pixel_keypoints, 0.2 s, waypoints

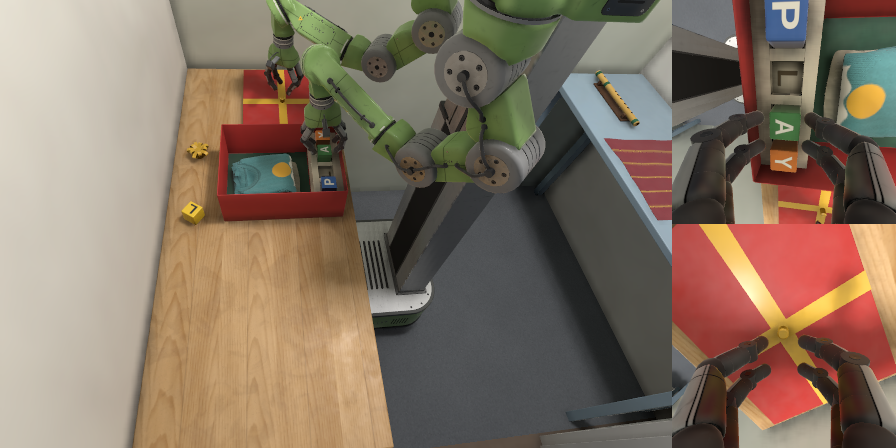R -170 -455 1248, -10 54 84, -91 -39 14, 32, tips 18 -24 147, 18 24 147, -18 24 147, -18 -24 147. L -32 -218 1045, 1 52 85, -99 9 -5, 44, tips 18 30 146, 18 -30 146, -18 -30 146, -18 30 146. Base. Camera 894, 10 -53 -84

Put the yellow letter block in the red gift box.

R447243501454296501442290500i500500500m500500500r500500500 L486323485474376486501372487t500505500i500496500m500495500r500506500 B500500500
